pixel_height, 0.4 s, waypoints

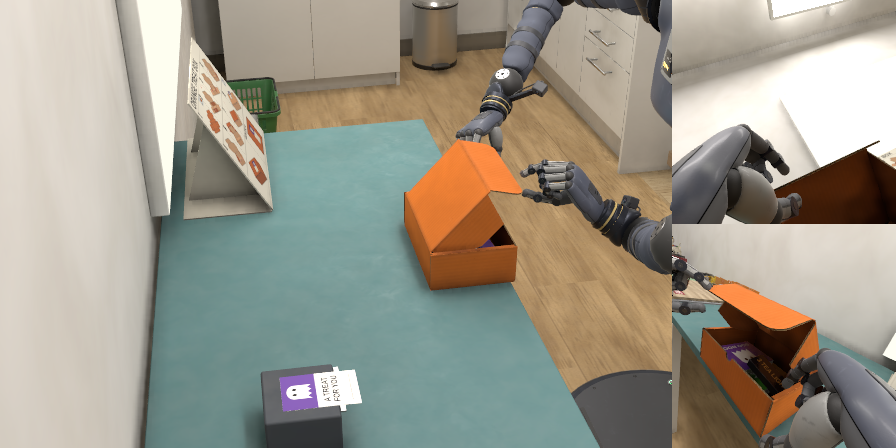R 272 857 1684, -1 84 -54, -73 -37 -58, 38, tips 15 10 125, 15 83 126, 6 43 74, -10 40 66, -21 39 60. L 323 785 1488, -93 15 33, 15 99 -5, 12, tips 15 -28 125, 15 -67 125, 6 -43 74, -10 -40 66, -21 -39 59. Base. Camera 952, -2 50 87, 100 4 0

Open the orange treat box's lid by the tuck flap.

R483171095500500500499t500500500i500500500m500500500r500500500l500500500 L521187174501514501492t501493498i501507498m500500499r500500499l500500500 B500500500
